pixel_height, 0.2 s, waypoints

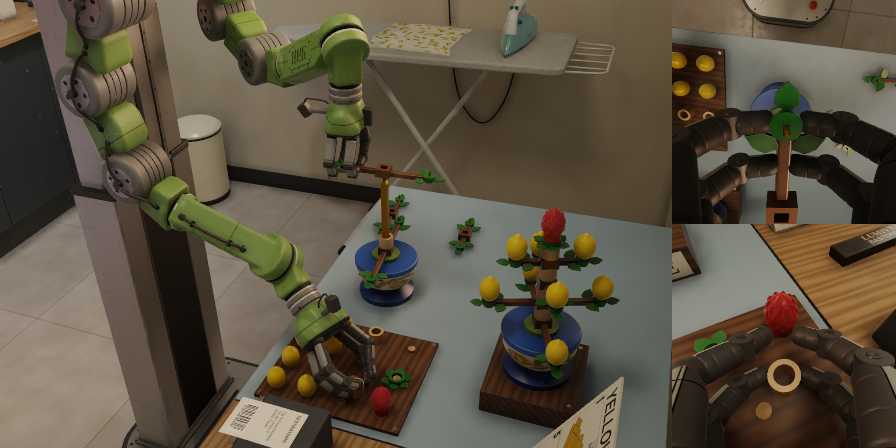R -8 859 900, 54 59 -61, -75 0 -67, 13, tips 18 -16 145, 18 14 145, -18 19 146, -18 -20 146. L -10 636 1225, -1 100 3, 31 -2 95, 15, tips 18 16 129, 18 -14 129, -18 -11 129, -18 11 129. Base. Camera 899, -3 52 85, 100 5 0

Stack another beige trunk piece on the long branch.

R358380041500500500494t500502499i500496499m500491497r500509497 L348179247499500500486t500489494i500518489m500516490r500484490 B500500500
